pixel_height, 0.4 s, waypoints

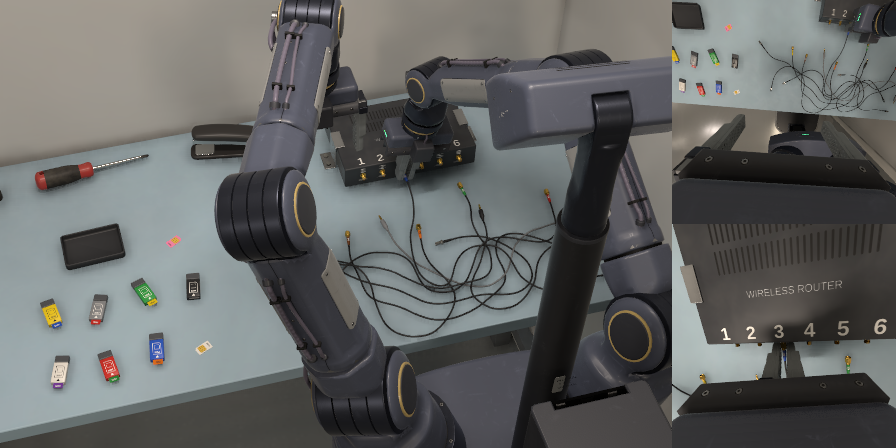R 101 1411 1355, -17 98 7, 96 15 24, 7. L -43 1099 1102, 0 100 0, 97 0 24, 110. Camera 1446, -1 75 66, 100 1 0

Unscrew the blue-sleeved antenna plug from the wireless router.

R403171035509500464493 L314147346500500500500
